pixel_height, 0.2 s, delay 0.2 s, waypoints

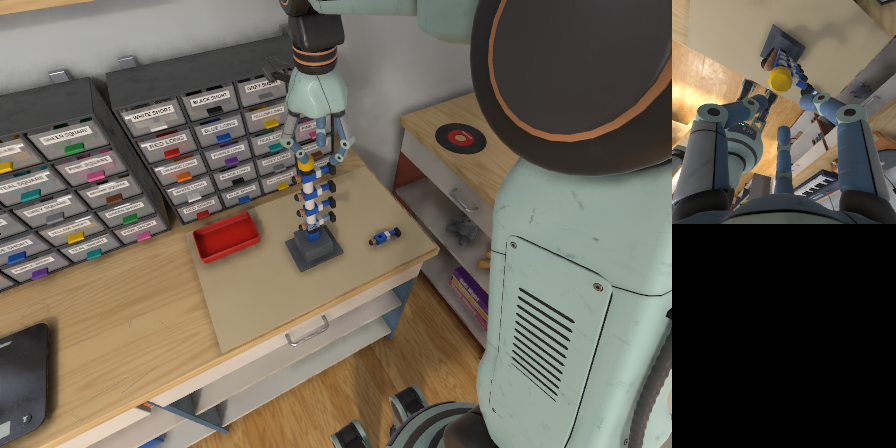R -28 361 450, 0 100 0, 88 0 47, 43, tips 0 -30 146, 25 14 147, -25 14 147. Base. Head -28 52. Camera 693, 0 78 62, 100 0 0

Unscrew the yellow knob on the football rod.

R302145332501567501501t500499500i501500500m499500500 B500501500
